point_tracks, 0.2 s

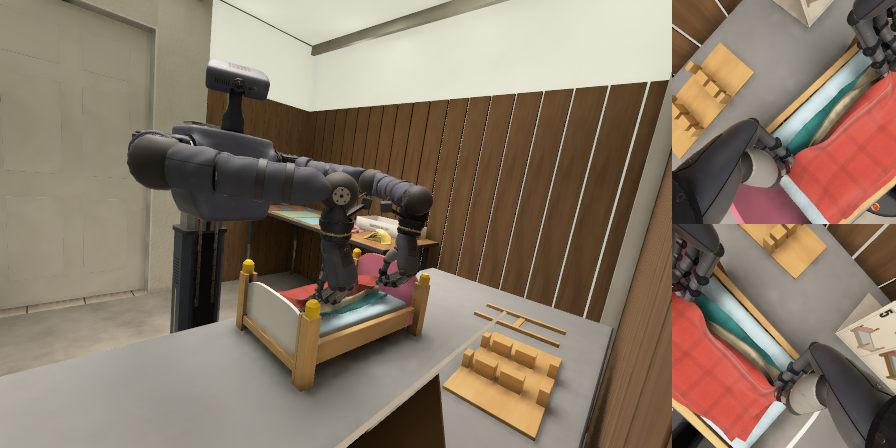R -28 143 640, -53 64 56, 59 75 -29, 0, tips 14 39 124, 20 52 126, 4 50 125, -13 47 122, -27 49 110. L 117 143 786, -53 63 56, -31 -76 56, 0, tips 14 -45 122, 22 -50 126, 4 -48 124, -13 -47 122, -28 -49 110. Base. Camera 390, 13 -98 -16
0: (354.0, 258.1, 0.574)
1: (319.0, 286.7, 0.643)
2: (324.4, 294.5, 0.637)
3: (0.014, 0.039, 0.124)
4: (0.020, 0.052, 0.126)
5: (0.004, 0.050, 0.125)
6: (-0.013, 0.047, 0.122)
7: (-0.027, 0.049, 0.110)
10: (411.3, 251.5, 0.718)
11: (378.6, 275.0, 0.791)
12: (381.6, 281.7, 0.780)
13: (0.014, -0.045, 0.122)
14: (0.022, -0.050, 0.126)
15: (0.004, -0.048, 0.124)
16: (-0.013, -0.047, 0.122)
17: (-0.028, -0.049, 0.110)
base: (0.000, 0.000, 0.000)

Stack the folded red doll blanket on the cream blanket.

0: (355.5, 259.6, 0.570)
1: (319.7, 287.2, 0.641)
2: (325.2, 295.2, 0.635)
3: (0.017, 0.054, 0.118)
4: (0.020, 0.041, 0.122)
5: (0.004, 0.047, 0.123)
10: (412.1, 252.6, 0.716)
11: (379.2, 275.8, 0.790)
12: (382.2, 282.5, 0.779)
13: (0.017, -0.054, 0.119)
14: (0.020, -0.040, 0.121)
15: (0.005, -0.046, 0.123)
17: (-0.027, -0.050, 0.109)
